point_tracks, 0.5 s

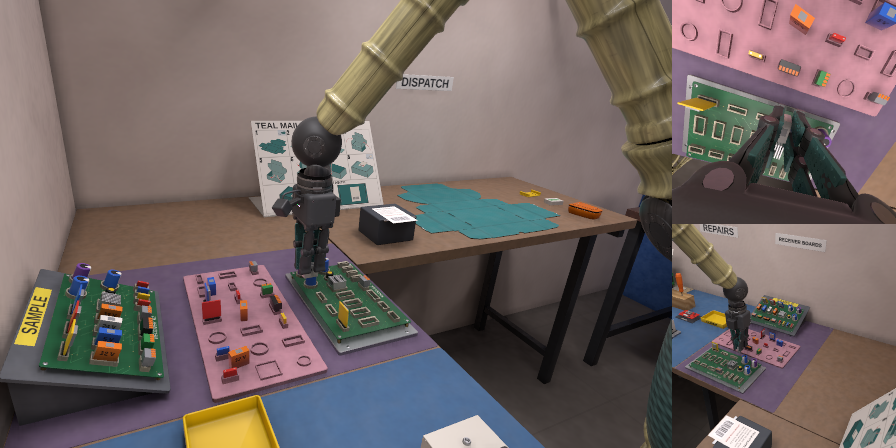R -50 73 801, -7 92 37, -45 -37 82, 12. Base. Camera 448, 6 -93 -37
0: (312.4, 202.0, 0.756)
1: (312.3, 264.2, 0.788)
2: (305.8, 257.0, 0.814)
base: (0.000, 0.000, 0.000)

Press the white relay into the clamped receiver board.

0: (356.3, 225.2, 0.737)
1: (353.3, 286.6, 0.773)
2: (348.5, 281.4, 0.790)
